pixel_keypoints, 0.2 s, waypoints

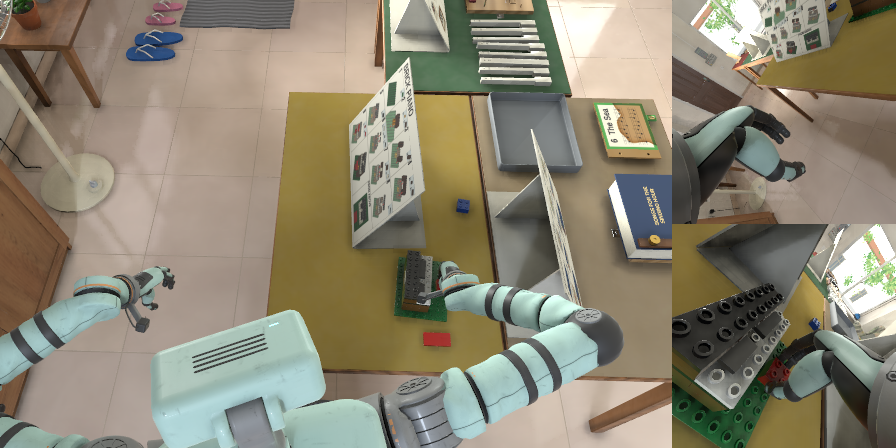R 261 149 1309, 0 51 86, 13 -85 51, 27, tips 13 20 104, 18 59 105, 3 60 105. L -371 151 1140, 0 52 86, -40 79 -47, 39, tips 12 -13 104, 18 -65 105, 3 -65 105. Base. Camera 2014, 0 -52 -86

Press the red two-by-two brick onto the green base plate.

R614557503605600506605581500t501510498i500493498m500496499 L309567500317624499335585501t500500500i500499500m500499500 B500500500
